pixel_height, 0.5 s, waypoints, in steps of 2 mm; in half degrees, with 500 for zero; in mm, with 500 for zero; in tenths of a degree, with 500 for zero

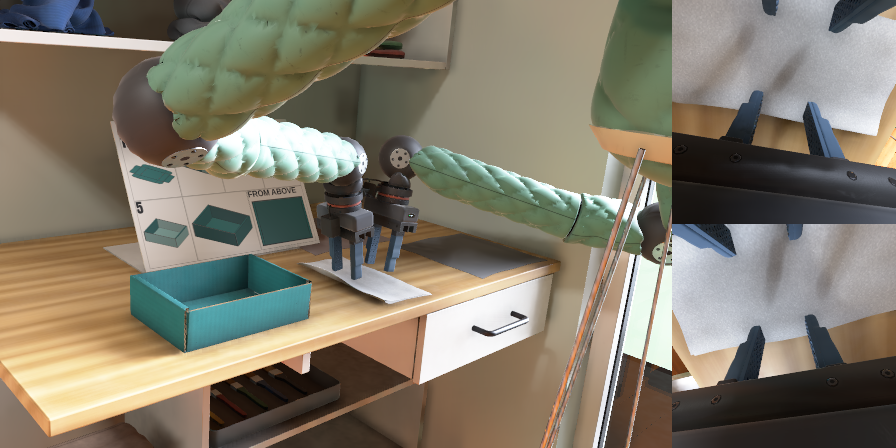R 116 391 1243, -12 99 -9, -64 0 77, 45. L 49 391 1185, 12 99 10, 64 0 -77, 45. Base. Camera 1221, 2 25 97, 100 -7 0

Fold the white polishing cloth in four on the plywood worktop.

R379268407499500501500 L345275407500499500500 B500500500
